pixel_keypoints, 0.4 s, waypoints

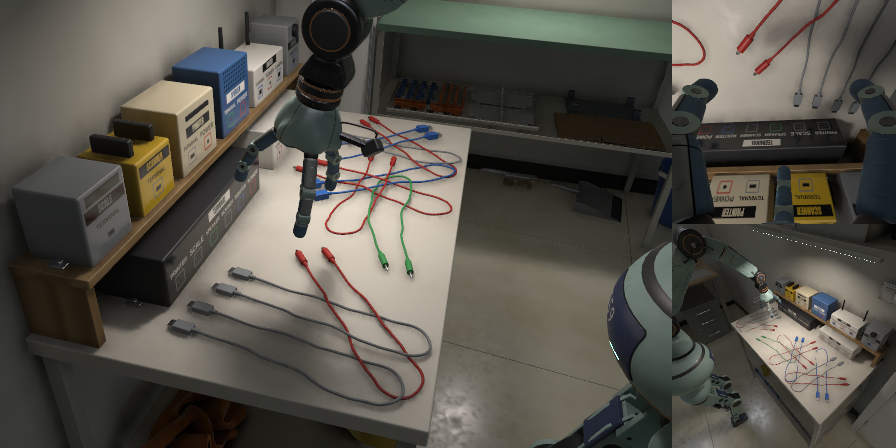R -64 -44 843, -26 78 57, -71 24 -66, 141, tips 0 -79 147, 68 39 147, -68 39 147. Base. Camera 565, 4 -84 -54

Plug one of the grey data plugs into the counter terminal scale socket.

R449374540482480495398482579t500514500i483491500m517491500 B500500500
